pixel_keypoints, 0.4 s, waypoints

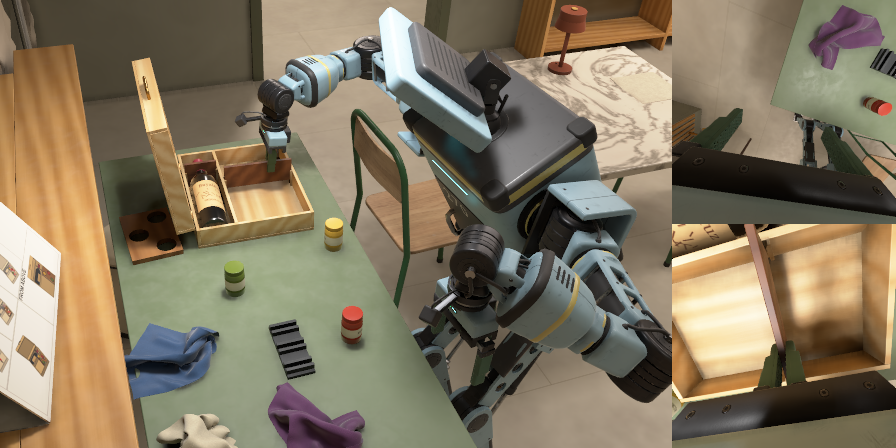R -177 -156 1978, -12 80 59, -30 -60 74, 7. L 199 208 1209, -4 78 62, -43 -58 70, 110. Base. Camera 1192, 3 -78 -62

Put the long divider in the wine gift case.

R437363506435424507433418504 L630609500 B500500500
